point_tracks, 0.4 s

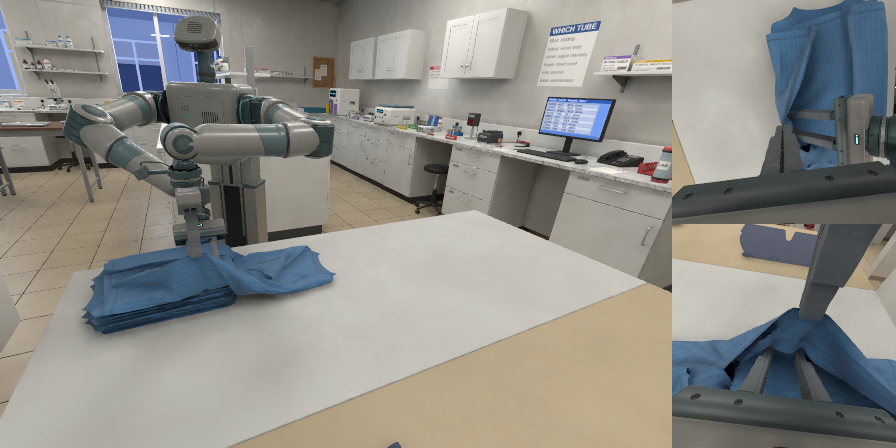R -334 151 848, 27 91 -32, -90 13 -40, 42. L -337 65 783, -4 92 38, -42 -36 83, 2. Base. Camera 555, 4 -92 -38
0: (200.1, 238.3, 0.886)
1: (219.2, 278.5, 0.860)
2: (194.0, 283.3, 0.835)
10: (188.2, 202.8, 0.737)
11: (194.5, 248.1, 0.792)
12: (195.1, 252.1, 0.774)
base: (0.000, 0.000, 0.000)

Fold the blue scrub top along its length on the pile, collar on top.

0: (200.1, 238.5, 0.886)
1: (219.2, 278.7, 0.861)
2: (194.0, 283.5, 0.836)
10: (188.2, 199.1, 0.728)
11: (194.5, 245.1, 0.784)
12: (195.2, 249.3, 0.764)
